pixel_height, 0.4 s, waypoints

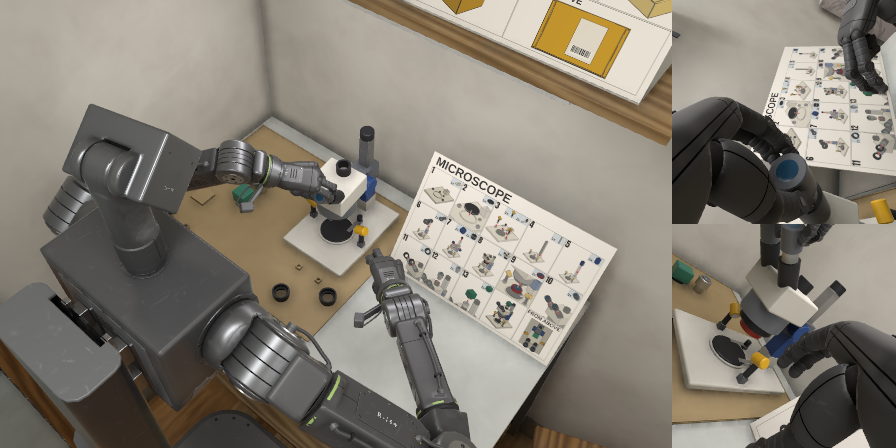R 77 1123 751, -7 91 42, -16 -42 89, 64, tips 12 1 105, 20 77 105, 6 78 106, -8 34 56, -18 33 50. L -34 1017 885, 44 85 30, -89 37 25, 23, tips 13 -21 105, 20 -56 105, 5 -57 105, -8 -36 47, -18 -35 43. Base. Camera 1278, 0 78 62, 100 0 0

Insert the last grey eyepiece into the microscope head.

R374278156500500500499t500501500i500500500m500500500r500500500l500500499 L323195253500500500485t501484496i499505498m500508497r500500500l500500501 B500500500
